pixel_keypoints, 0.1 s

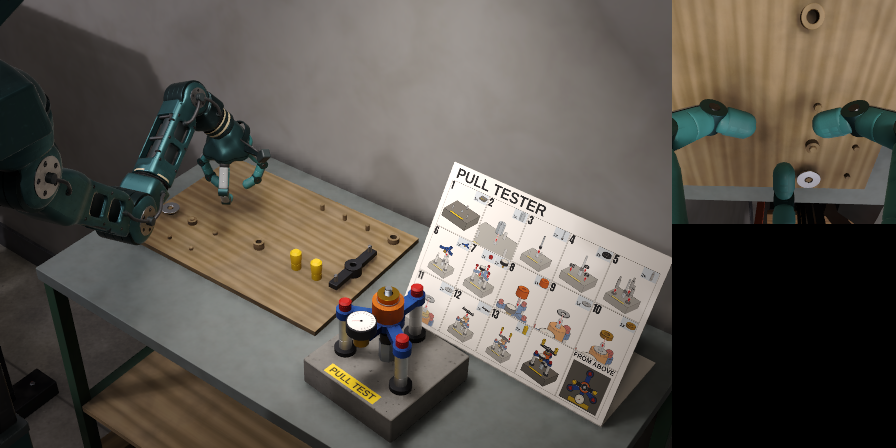R -209 -64 2018, 1 80 60, -91 26 -33, 48, tips 0 -32 136, 28 16 136, -28 16 136. Base. Camera 1271, -1 -79 -61

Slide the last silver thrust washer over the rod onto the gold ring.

R365378514384444514357459514t500500500i500500500m500500500 B500500500
